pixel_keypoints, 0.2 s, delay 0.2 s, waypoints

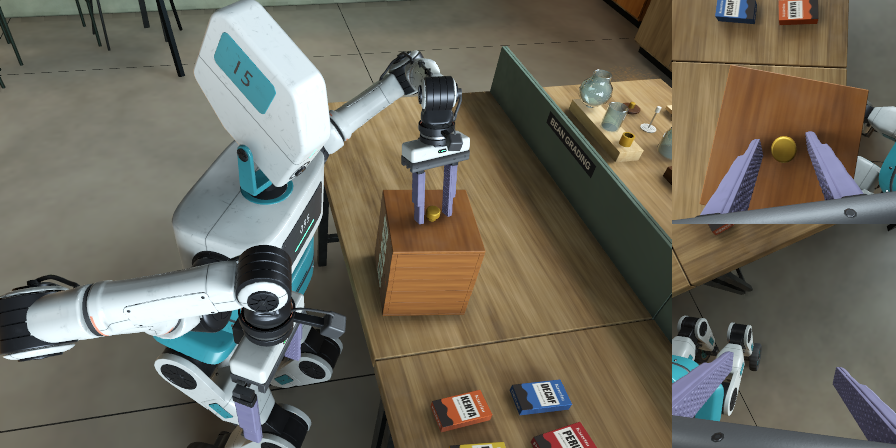R -91 245 810, -4 71 70, -34 65 -67, 128. L 205 -23 1160, 6 85 52, -93 24 -29, 56. Base. Camera 1029, 4 -71 -70

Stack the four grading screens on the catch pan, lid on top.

R433679499 L598390486580476485614462487
